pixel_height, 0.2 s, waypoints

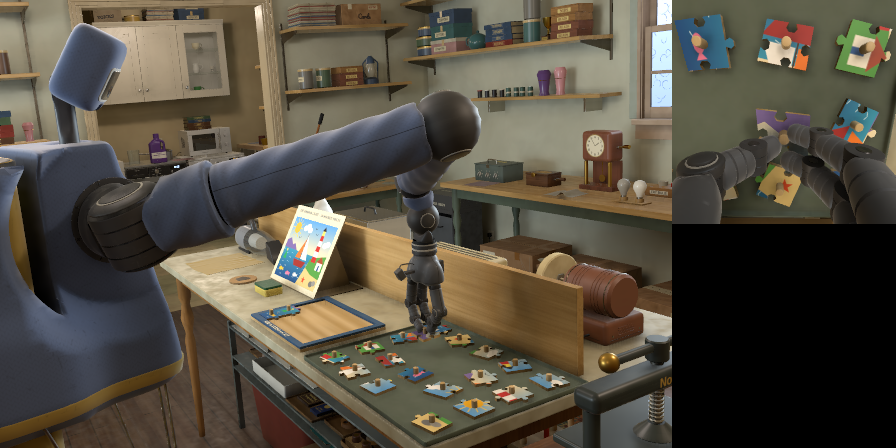R 179 583 1591, -1 100 1, -44 -1 90, 2, tips 0 -14 176, 15 12 178, -15 7 177. Base. Camera 656, -2 20 98, 100 8 0

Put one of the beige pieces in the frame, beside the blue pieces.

R418310101500500500498t500503499i500496499m500500500 B500500500
